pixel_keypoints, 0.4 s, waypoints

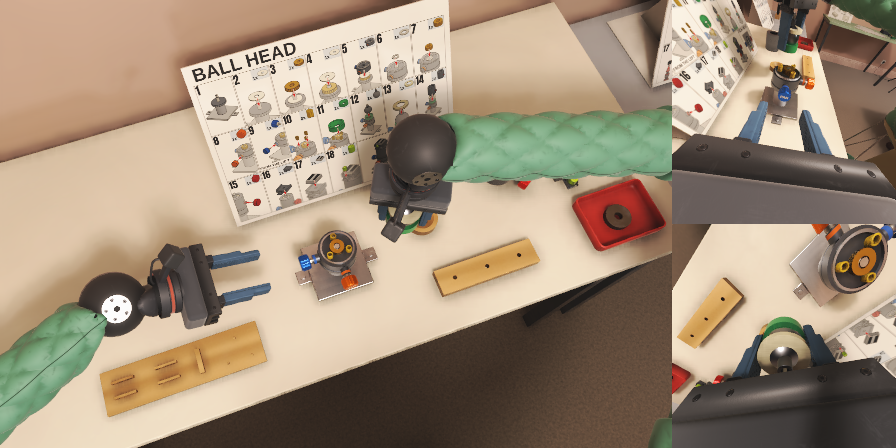R 106 -14 908, 0 37 93, -99 -14 6, 53. L -121 74 879, 88 -17 44, 35 87 -35, 45. Camera 950, 0 -37 -93

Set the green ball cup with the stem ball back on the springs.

R533453465548498473510506465 L342597499427600500414543500
